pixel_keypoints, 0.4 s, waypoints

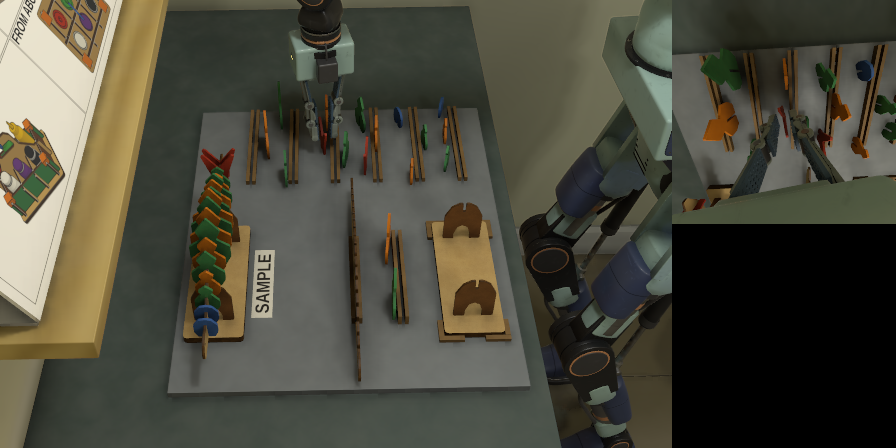R -22 -168 1593, 1 70 72, 97 -17 15, 20. Base. Camera 1097, -1 -69 -72

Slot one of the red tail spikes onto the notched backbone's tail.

R485270502475358502498353502
